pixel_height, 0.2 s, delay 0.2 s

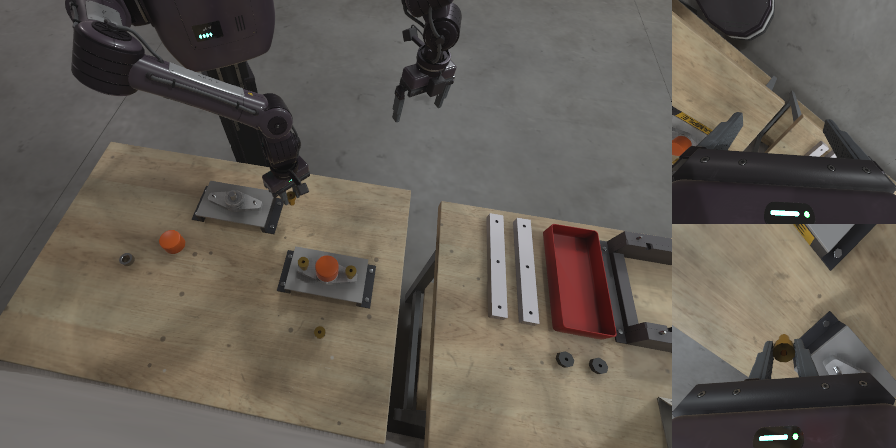R -115 809 507, 1 100 -1, -79 0 -62, 27. L 210 619 646, 0 100 0, 91 0 41, 110. Base. Camera 896, 1 89 46, 100 -1 0

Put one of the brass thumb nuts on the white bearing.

R268193101501434501473 L417108276500500500500
